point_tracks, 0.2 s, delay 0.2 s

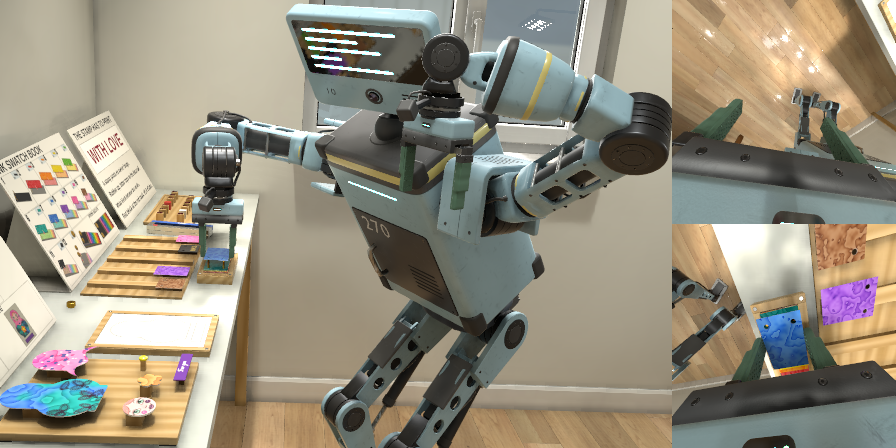R -271 63 1570, -6 96 27, -100 -4 -8, 53. L 149 -50 1082, -7 96 28, -56 -27 78, 110. Base. Camera 1378, 7 -96 -28
0: (217.4, 199.8, 1.537)
1: (232.6, 251.2, 1.573)
2: (200.4, 249.9, 1.567)
10: (438.1, 115.1, 1.048)
11: (403.2, 182.1, 1.133)
12: (458.7, 201.4, 1.031)
base: (0.000, 0.000, 0.000)

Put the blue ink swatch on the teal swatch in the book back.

0: (217.3, 203.1, 1.539)
1: (231.6, 254.4, 1.575)
2: (201.4, 253.2, 1.570)
